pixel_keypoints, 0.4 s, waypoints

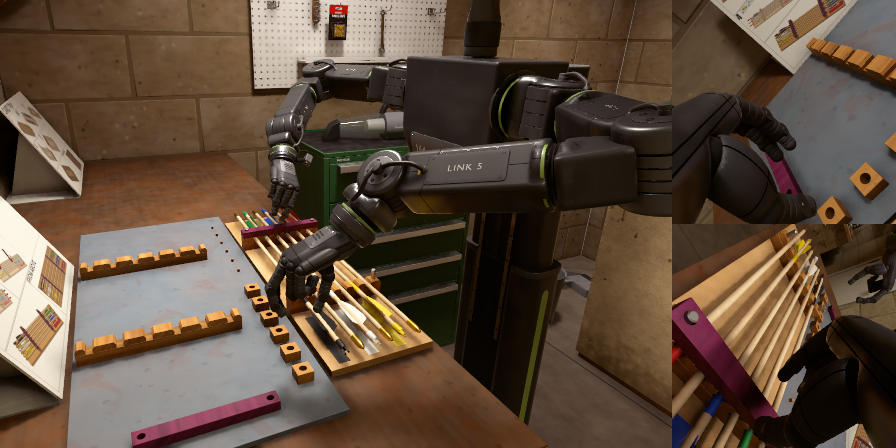R -125 -22 1053, -34 93 13, 44 28 -85, 20, tips 12 16 105, 12 63 106, 5 36 62, -8 33 55, -18 33 50. L -49 109 644, -14 95 28, 95 4 32, 38, tips 12 -14 105, 20 -65 106, 4 -65 106, -8 -35 53, -18 -34 48. Base. Camera 445, 1 -93 -36

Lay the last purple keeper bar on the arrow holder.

R446400513432479500436479490t500499500i500501500m500500500r500500500l500500500 L477508493472644471427627482t500501500i500499500m501499499r500500501l500500500 B500500500
